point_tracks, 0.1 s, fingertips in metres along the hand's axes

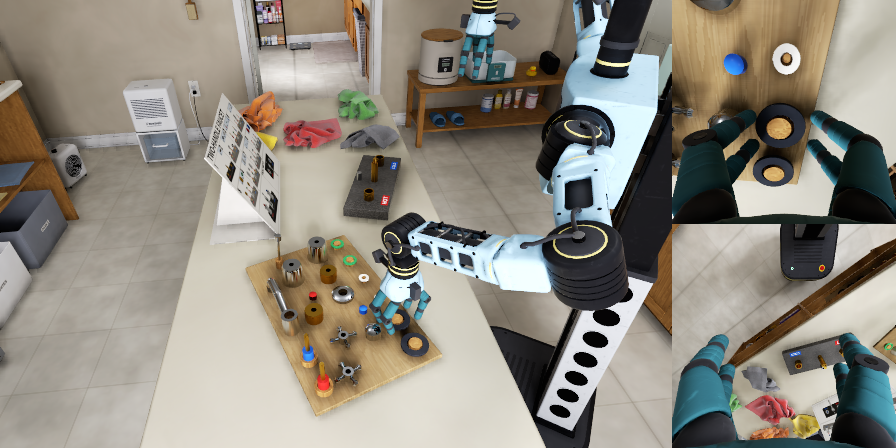R 376 -428 1198, 4 80 60, -50 54 -68, 112, tips 19 -66 131, 19 66 131, -19 66 131, -19 -66 131. L 135 195 947, 4 79 61, 85 -34 40, 56, tips 18 35 131, 19 -37 131, -19 -36 131, -19 35 131. Base. Camera 767, -4 -80 -61
0: (481.8, 16.2, 1.125)
1: (481.4, 57.2, 1.242)
2: (467.3, 71.6, 1.153)
3 thumb: (0.019, -0.066, 0.131)
4 index: (0.019, 0.066, 0.131)
5 middle: (-0.019, 0.066, 0.131)
6 ring: (-0.019, -0.066, 0.131)
10: (401.6, 273.8, 0.874)
11: (412.3, 307.1, 0.962)
12: (384.1, 322.3, 0.932)
13 thumb: (0.018, 0.035, 0.131)
14 index: (0.019, -0.037, 0.131)
15 middle: (-0.019, -0.036, 0.131)
16 ring: (-0.019, 0.035, 0.131)
base: (0.000, 0.000, 0.000)

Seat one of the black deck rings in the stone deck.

0: (481.9, 16.2, 1.125)
1: (481.5, 57.2, 1.242)
2: (467.4, 71.6, 1.153)
10: (402.4, 262.1, 0.856)
11: (413.2, 297.3, 0.944)
12: (384.7, 312.3, 0.913)
13 thumb: (0.019, 0.036, 0.131)
14 index: (0.019, -0.036, 0.131)
16 ring: (-0.019, 0.036, 0.132)
